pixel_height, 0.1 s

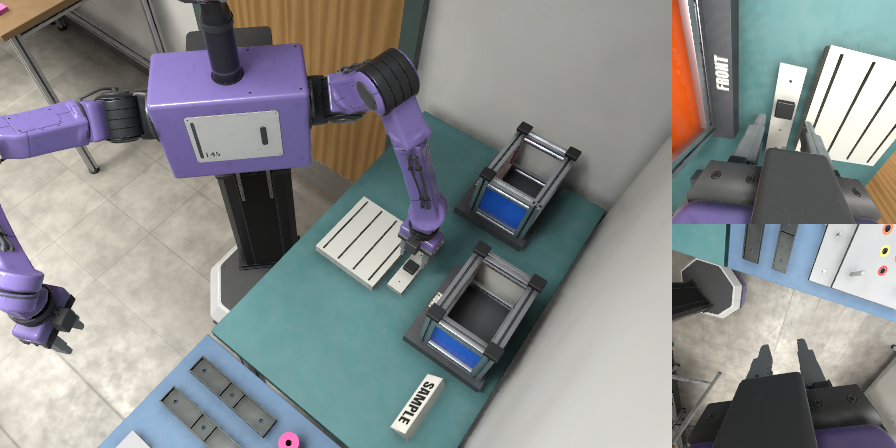R -487 941 348, 0 100 0, -20 0 -98, 38. L 211 1154 641, 0 100 1, -79 -1 62, 51. Base. Camera 1239, 1 84 54, 100 -1 0

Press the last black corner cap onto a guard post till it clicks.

R067335297 L414256078499500500500 B500500500
